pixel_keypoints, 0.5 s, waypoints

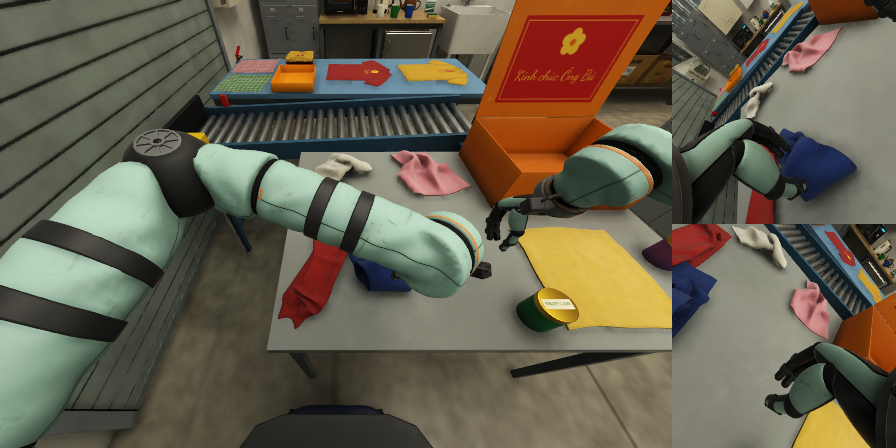R 315 31 437, 0 85 53, 0 -53 85, 20, tips 13 23 105, 18 56 105, 4 56 105. L 106 76 436, 1 67 74, 13 74 -66, 39, tips 13 -13 105, 18 -65 105, 3 -65 105. Base. Head 0 36. Camera 475, 0 -64 -77

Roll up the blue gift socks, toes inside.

R688435500666531506655515494t500499500i500500500m500500500 L567547580555605599549561582t500500500m500500500
